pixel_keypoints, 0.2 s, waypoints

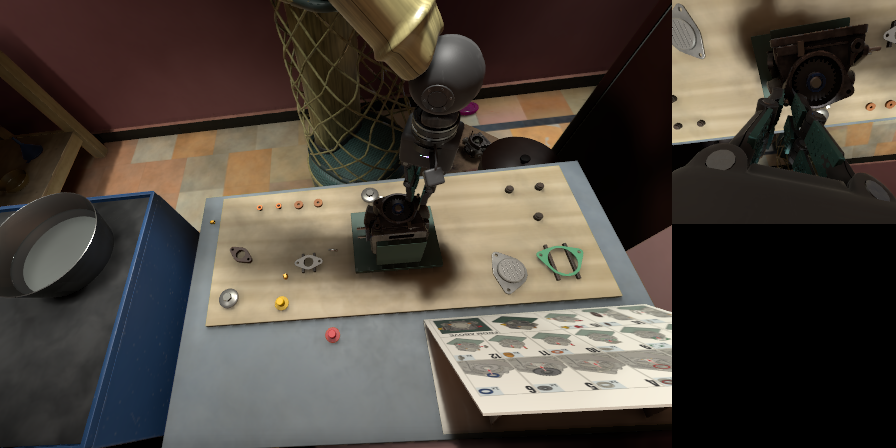R 155 -68 581, 10 47 88, -92 -28 26, 13. Camera 670, -10 -47 -87

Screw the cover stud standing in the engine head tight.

R589375504588442509571444498
